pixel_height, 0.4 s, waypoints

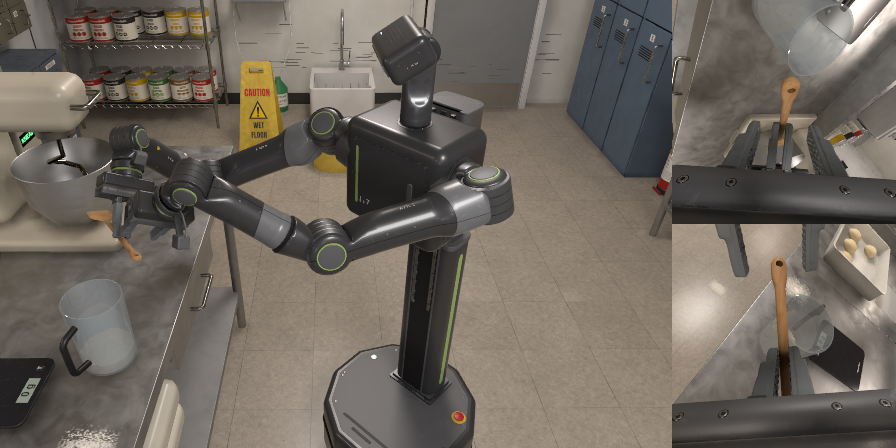R -454 673 936, 1 67 -74, -73 -50 -46, 10. L -389 630 879, -65 71 27, -74 -49 -47, 50. Camera 915, 0 57 82, 100 0 0

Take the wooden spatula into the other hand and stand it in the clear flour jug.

R121232243500500500490 L134241263499500500492
